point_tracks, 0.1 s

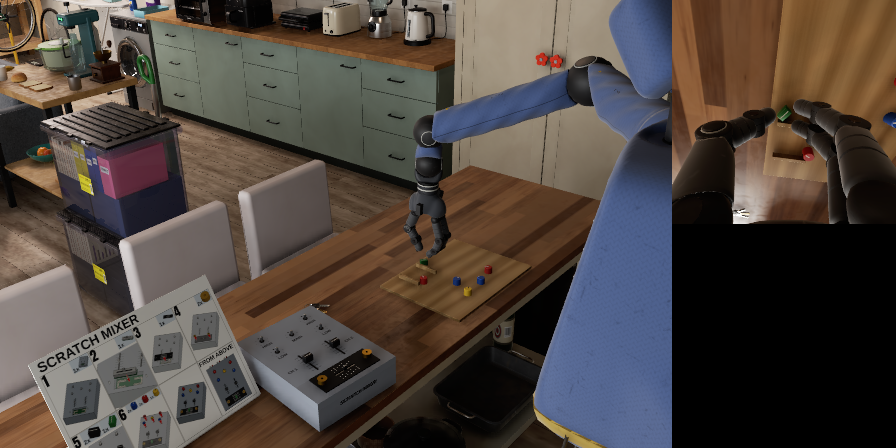R 262 67 2128, 2 89 45, 79 26 -56, 21, tips 0 -22 176, 15 22 178, -15 21 178. Base. Camera 1087, -5 -89 -45
0: (426.2, 208.8, 2.074)
1: (418.9, 244.0, 2.140)
2: (431.0, 247.9, 2.116)
3: (0.000, -0.022, 0.176)
4: (0.015, 0.022, 0.178)
5: (-0.015, 0.021, 0.178)
base: (0.000, 0.000, 0.000)

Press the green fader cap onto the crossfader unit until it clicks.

0: (425.6, 209.0, 2.074)
1: (418.6, 244.2, 2.139)
2: (430.8, 248.1, 2.116)
5: (-0.015, 0.021, 0.177)
